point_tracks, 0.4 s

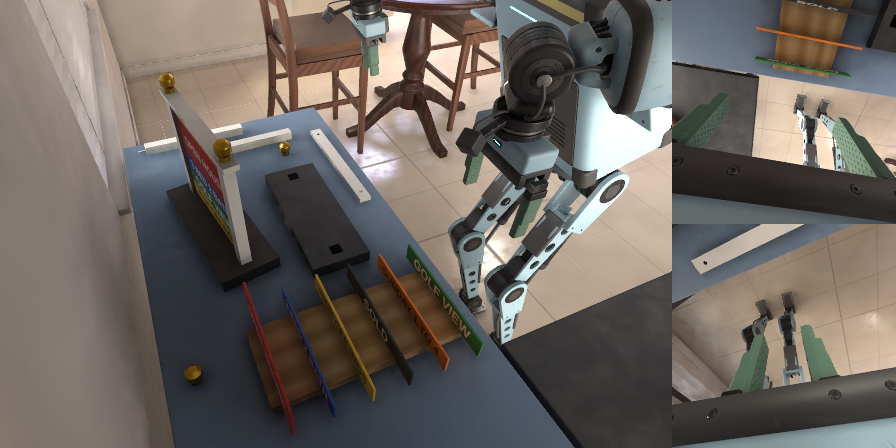R 84 -378 1112, 13 71 69, -26 -65 72, 36. L 227 -33 668, 0 71 70, -34 -66 67, 110. Base. Camera 761, 0 -72 -70
0: (365.8, 14.1, 1.029)
1: (374.0, 70.1, 1.092)
2: (366.6, 60.7, 1.132)
10: (515.4, 128.5, 0.584)
11: (468.5, 173.5, 0.711)
12: (520.0, 230.2, 0.624)
base: (0.000, 0.000, 0.000)

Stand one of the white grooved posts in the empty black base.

0: (345.1, 13.8, 1.116)
1: (361.7, 63.8, 1.172)
2: (357.7, 55.5, 1.214)
10: (515.5, 128.6, 0.584)
11: (468.6, 173.6, 0.711)
12: (520.2, 230.3, 0.624)
